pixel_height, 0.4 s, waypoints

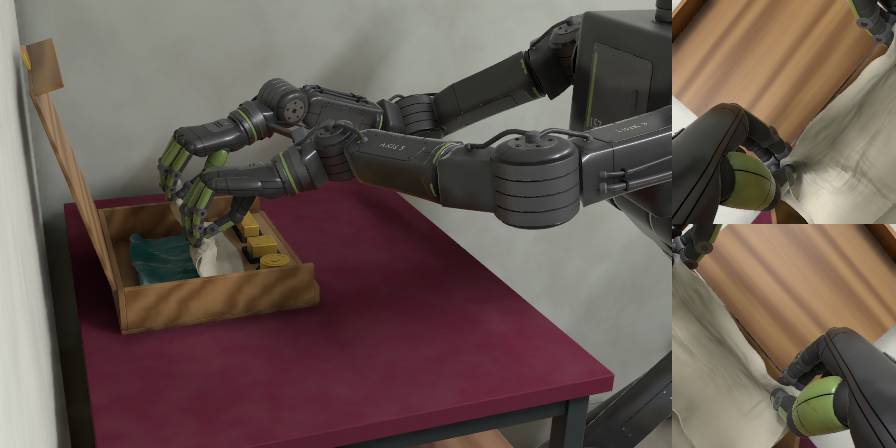R -236 449 1226, -48 86 -17, -66 -48 -57, 0, tips 18 47 120, 17 61 126, 4 54 124, -12 51 122, -28 53 110. L -178 448 1059, -49 86 -17, 87 49 -3, 0, tips 17 -48 121, 22 -59 127, 5 -52 124, -12 -49 122, -27 -50 109. Base. Camera 546, 0 37 93, 100 -1 0

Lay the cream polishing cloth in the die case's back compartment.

R148221057497500509500t502522487i503477491m501493497r500500500l500500500 L166269056497500508500t503477487i498522490m500508496l500499500 B500500500
